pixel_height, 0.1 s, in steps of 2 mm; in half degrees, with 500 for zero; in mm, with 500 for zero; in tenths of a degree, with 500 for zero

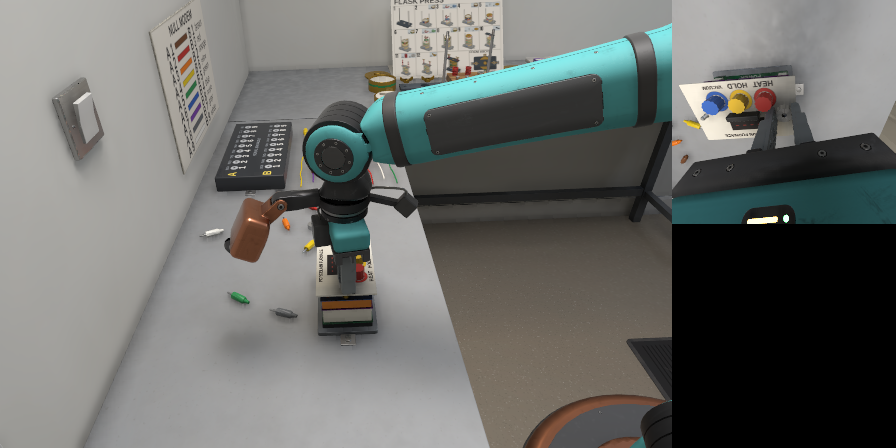R -2 471 550, 0 100 0, 17 0 -99, 21. Base. Camera 1372, -2 56 83, 100 4 0

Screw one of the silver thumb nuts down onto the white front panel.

R345278450500501500515 B500500500
